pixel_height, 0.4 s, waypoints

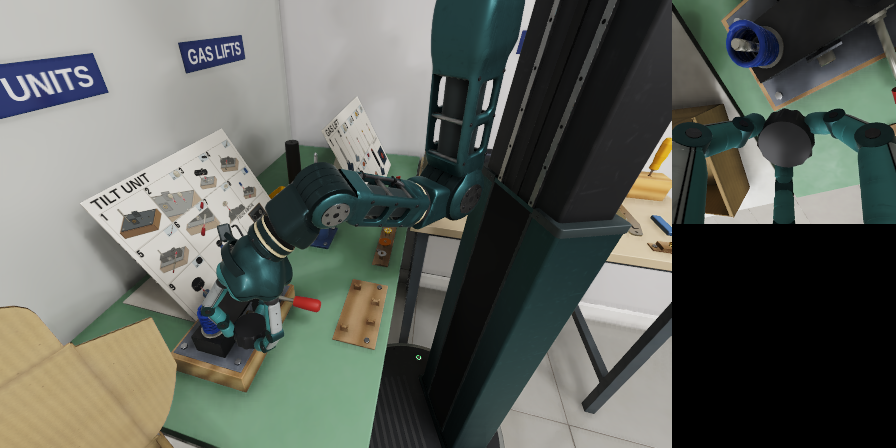R -136 395 297, -22 97 -9, 95 24 22, 42, tips 0 -28 151, 26 15 151, -26 15 151. Base. Camera 529, -1 57 82, 100 1 0

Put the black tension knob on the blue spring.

R207290182504516493485t500531483i464479477m537479476 B500500500
